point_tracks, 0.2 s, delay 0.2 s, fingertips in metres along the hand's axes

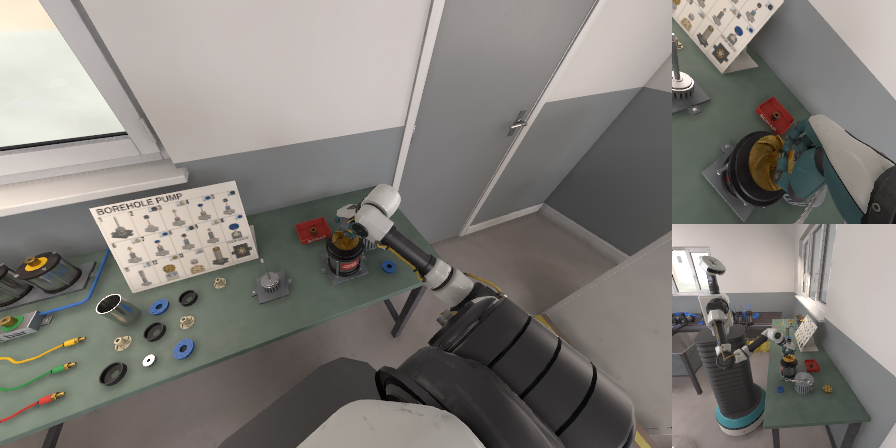R 34 33 731, -1 70 71, -61 -56 55, 1, tips 18 36 106, 19 60 107, 6 44 63, -10 41 57, -22 41 51. Base. Head -35 45. Camera 717, 0 -70 -71
0: (347.0, 205.3, 0.646)
1: (347.4, 235.1, 0.726)
2: (343.4, 231.4, 0.737)
3 thumb: (0.018, 0.036, 0.106)
4 index: (0.019, 0.060, 0.107)
5 middle: (0.006, 0.044, 0.063)
6 ring: (-0.010, 0.041, 0.057)
7 little: (-0.022, 0.041, 0.051)
base: (0.000, 0.000, 0.000)
head: (-0.611, 0.786)

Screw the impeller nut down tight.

0: (347.4, 205.9, 0.646)
1: (345.3, 236.0, 0.724)
2: (346.2, 231.5, 0.738)
3 thumb: (0.019, 0.044, 0.101)
4 index: (0.020, 0.052, 0.102)
5 middle: (0.006, 0.045, 0.062)
6 ring: (-0.010, 0.042, 0.056)
7 little: (-0.021, 0.041, 0.051)
